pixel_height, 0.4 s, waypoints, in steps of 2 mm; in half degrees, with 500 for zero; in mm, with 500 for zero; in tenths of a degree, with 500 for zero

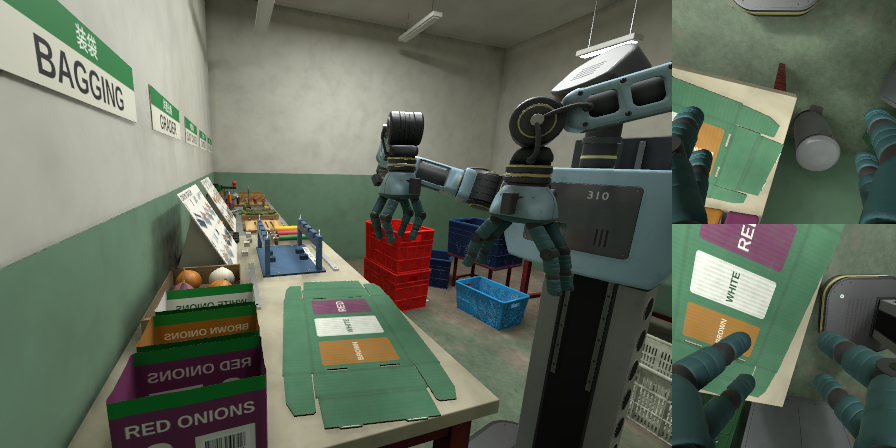R 137 144 646, -1 100 0, 85 1 53, 46, tips 19 -31 131, 19 31 131, -19 31 131, -19 -31 131. L 285 155 455, -1 100 0, 52 0 -85, 112, tips 19 66 131, 19 -66 131, -19 -66 131, -19 66 131. Base. Camera 1158, 1 19 98, 100 -3 0

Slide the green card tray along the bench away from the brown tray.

R391234505501500499501t500500500i500500500m500500500r500500500 L506270500500500499500m500500500 B568450401
